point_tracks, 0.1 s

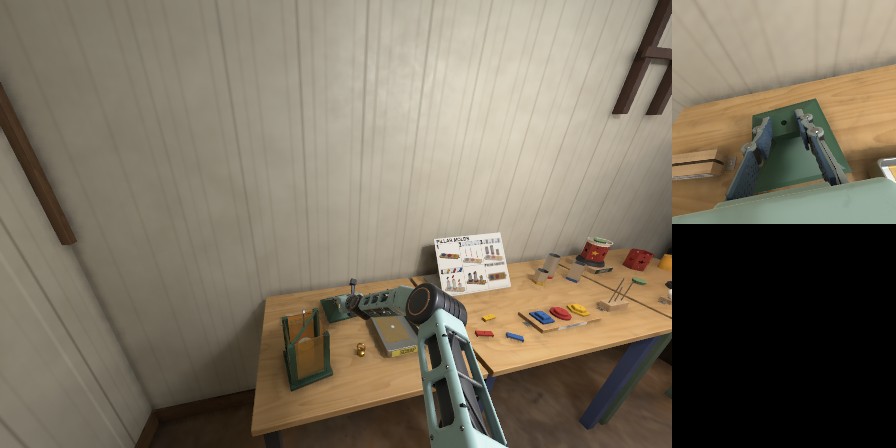R 20 349 1048, -26 21 94, 95 -12 28, 39. Base. Camera 784, 0 -93 -37
0: (347.2, 300.7, 0.935)
1: (333.3, 299.0, 1.040)
2: (345.2, 296.3, 1.057)
base: (0.000, 0.000, 0.000)

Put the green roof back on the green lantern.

0: (347.2, 298.4, 0.930)
1: (334.2, 296.6, 1.036)
2: (344.3, 294.4, 1.050)
